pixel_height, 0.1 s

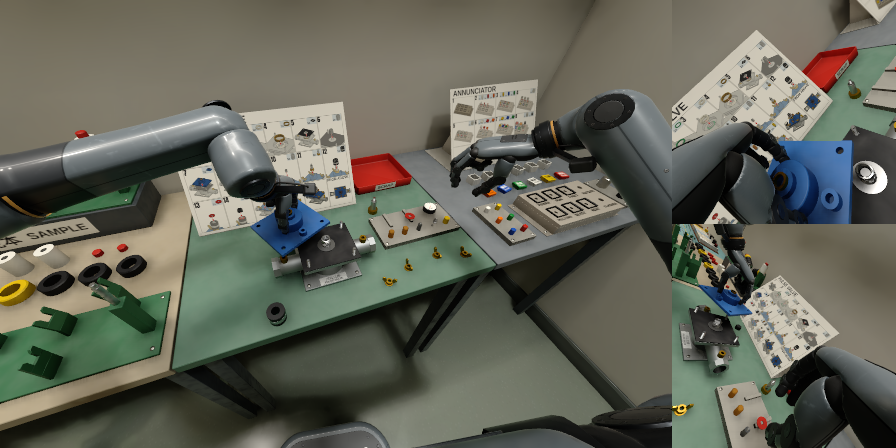R 294 316 439, -16 98 11, -82 -20 53, 31, tips 17 23 123, 26 70 124, 6 71 124, -13 41 66. L -110 375 399, 0 100 0, -1 0 -100, 35, tips 16 -11 124, 26 -79 125, 6 -45 63, -14 -43 56. Base. Head -8 45. Camera 536, 0 71 71, 100 0 0

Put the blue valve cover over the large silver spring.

R467184220t500501500i500500500m500499500r500500500 L302217162500518499485t504478497i498522495m500500500r500500500 B500500500 E500500
